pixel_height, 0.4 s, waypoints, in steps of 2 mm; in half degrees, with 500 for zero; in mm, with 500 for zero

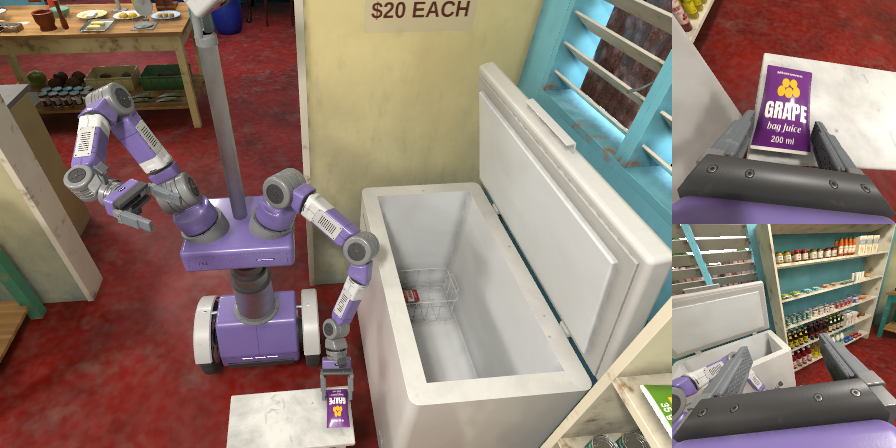R -400 644 747, 93 8 -36, -36 -4 -93, 94. L 13 1373 658, 2 70 -71, -100 0 -2, 79. Camera 1893, 0 67 74, 100 -1 0

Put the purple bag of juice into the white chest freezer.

L336394260500500500494
